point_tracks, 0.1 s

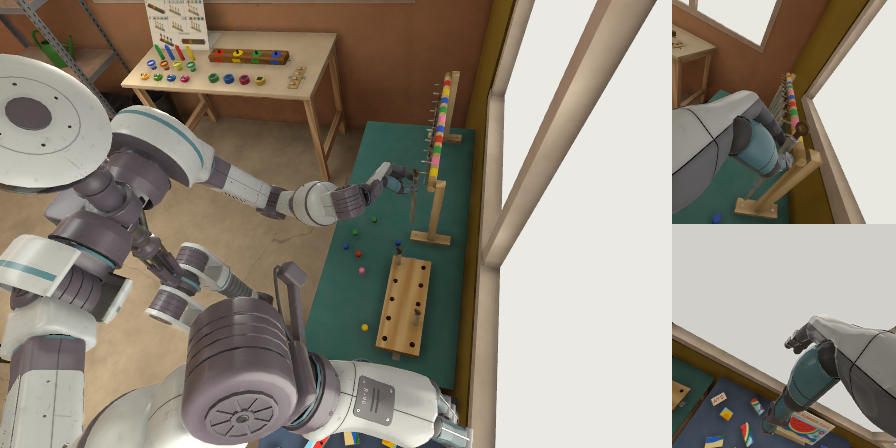R 70 230 449, 13 54 83, 96 15 -25, 119, tips 21 -14 152, 30 130 154, 6 130 155. L 240 -125 1116, 92 20 34, 3 84 -55, 1, tips 21 -44 153, 24 -75 154, 9 -54 80. Base. Camera 1253, -13 -54 -83
0: (390.4, 393.4, 0.349)
1: (337.4, 392.2, 0.466)
2: (448.1, 422.5, 0.432)
3: (0.021, -0.014, 0.152)
4: (0.030, 0.130, 0.154)
5: (0.006, 0.130, 0.155)
10: (378.3, 173.5, 1.075)
11: (412.7, 185.5, 1.111)
12: (411.7, 180.3, 1.122)
13: (0.021, -0.044, 0.153)
14: (0.024, -0.075, 0.154)
15: (0.009, -0.054, 0.080)
base: (0.000, 0.000, 0.000)

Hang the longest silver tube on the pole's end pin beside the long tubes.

0: (390.8, 393.8, 0.350)
1: (337.6, 392.6, 0.467)
2: (448.2, 422.9, 0.433)
10: (376.4, 152.3, 1.111)
11: (409.7, 167.3, 1.139)
12: (409.7, 162.6, 1.150)
13: (0.022, -0.051, 0.151)
14: (0.025, -0.068, 0.152)
15: (0.009, -0.055, 0.080)
